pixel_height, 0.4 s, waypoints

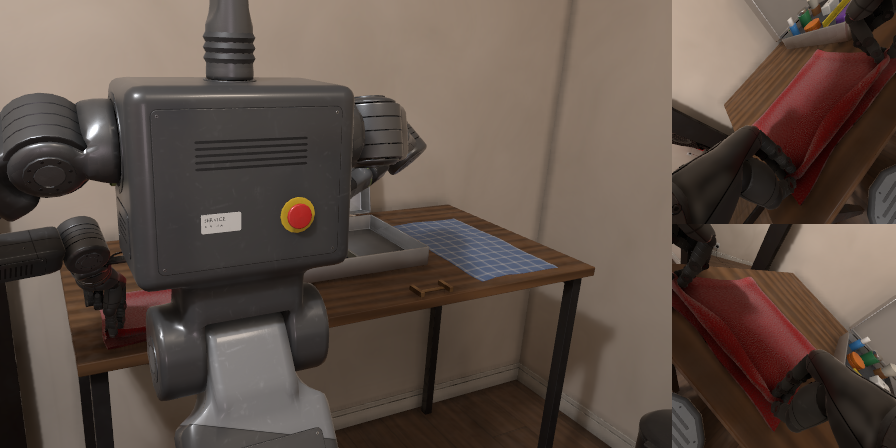R -161 532 1119, 1 100 -1, -67 2 74, 0, tips 16 31 124, 23 47 125, 6 46 125, -10 43 56, -22 42 51. L -388 532 1008, 0 100 -1, 14 -1 -99, 0, tips 15 -32 124, 23 -47 124, 4 -46 125, -10 -43 56, -22 -42 51. Base. Camera 560, 1 30 95, 100 -4 0

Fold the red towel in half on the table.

R246304027500500500501t501517495i498493497m499494497r500500500l501499500 L114326026500500500500t501486496i498508497m501506497r500500500l500500500 B500500500
